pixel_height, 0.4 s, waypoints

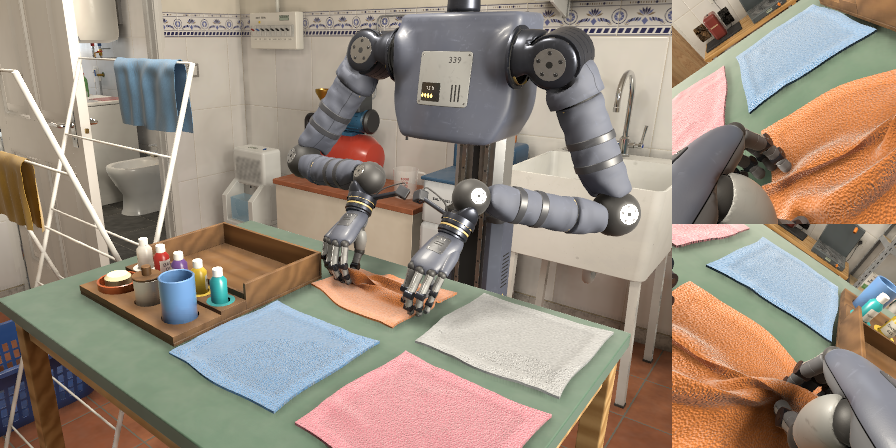R 33 490 1126, 8 99 -12, -65 -4 -76, 0, tips 18 54 117, 20 68 125, 4 65 125, -12 59 120, -28 64 109. L 158 490 1010, -12 99 8, 65 2 76, 51, tips 15 -17 125, 20 -77 125, 4 -89 125, -13 -86 122, -27 -87 109. Base. Camera 507, 0 32 95, 100 1 0

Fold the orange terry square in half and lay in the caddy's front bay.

R352276014501500499500t501514492i500482494m501489496r500499500l500499500 L416300014499500501494t500499499i501500500m500508499r500512500l500511501 B500500500
